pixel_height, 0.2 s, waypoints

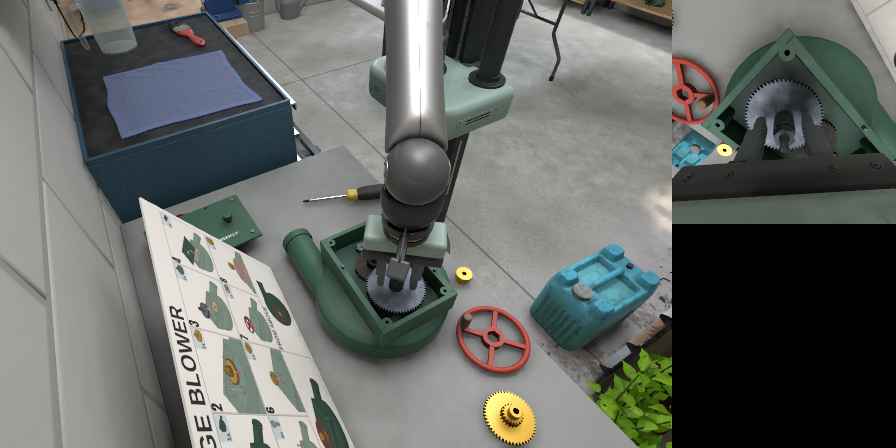R 90 517 349, 0 100 0, -98 0 17, 40. Camera 629, -1 74 67, 100 2 0

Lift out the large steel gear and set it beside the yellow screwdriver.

R396279108500500500500
